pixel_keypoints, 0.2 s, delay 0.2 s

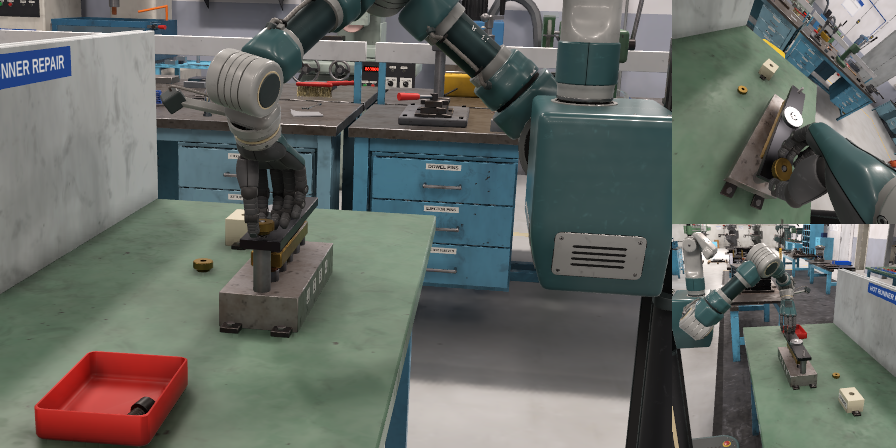R -102 -2 1262, -2 97 23, 24 -22 95, 34, tips 16 23 125, 22 71 125, 4 72 126, -12 68 122, -28 70 110. Base. Camera 450, 2 -97 -24

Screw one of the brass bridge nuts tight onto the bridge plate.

R425365499438503502413491496t500498500i500502500m500501500r500506500l500506500 B500500500
